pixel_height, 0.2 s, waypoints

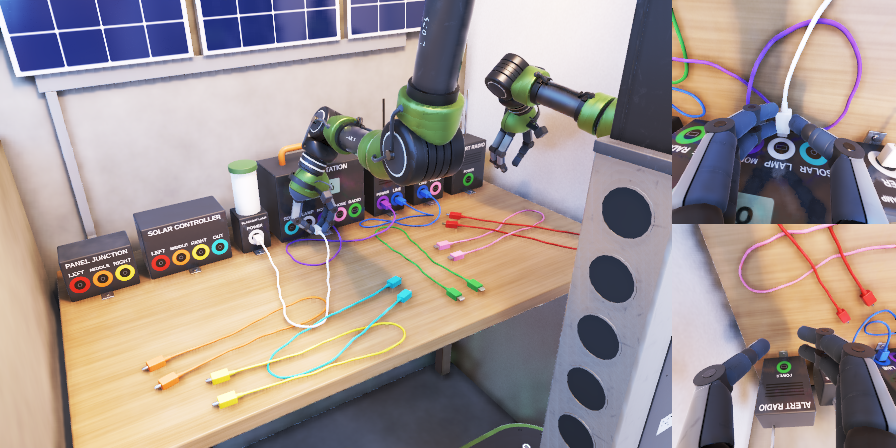R 404 451 1202, -8 99 15, -88 0 -47, 31, tips 0 -24 145, 12 23 146, -12 23 147. L -69 538 1066, 7 99 13, -89 12 -45, 10, tips 0 13 144, 12 -14 146, -12 -14 147. Base. Camera 584, -2 45 89, 100 4 0

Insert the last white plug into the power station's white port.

R508161134500500500501t500500500m500499500 L315225046500500500490t500464475i500534481m500536478 B500500500
